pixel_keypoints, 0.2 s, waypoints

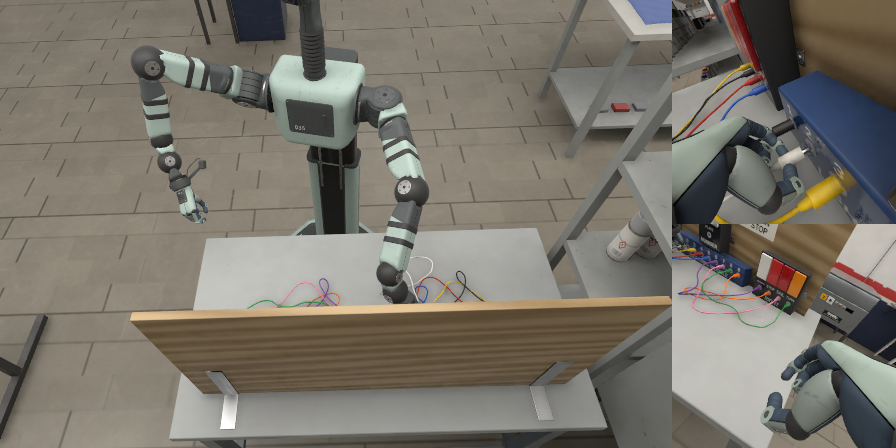R -414 -23 1392, 45 52 73, 2 81 -59, 10, tips 14 24 91, 14 55 92, 5 37 62, -8 34 55. L 249 351 1241, -5 93 37, -100 -3 -6, 2, tips 14 -29 90, 16 -49 92, 5 -38 52, -8 -37 46. Base. Camera 1247, -3 -59 -81

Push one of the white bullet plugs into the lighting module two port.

R344456500371480502370496498t500500500i500500500m500500500r500500499 L591630498584684498589684498t502491496i501509495m500500500r500500500 B500500500
